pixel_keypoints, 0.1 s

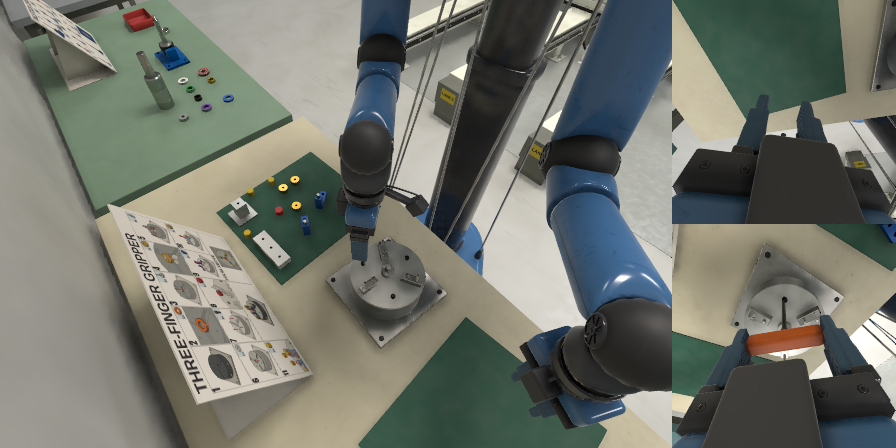R 54 22 675, 5 58 81, 22 -80 56, 79. L 271 230 484, 4 57 82, -26 -78 56, 35. Base. Camera 763, -5 -57 -82

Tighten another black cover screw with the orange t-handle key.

R528452494523542499530485491 L740717500 B500500500
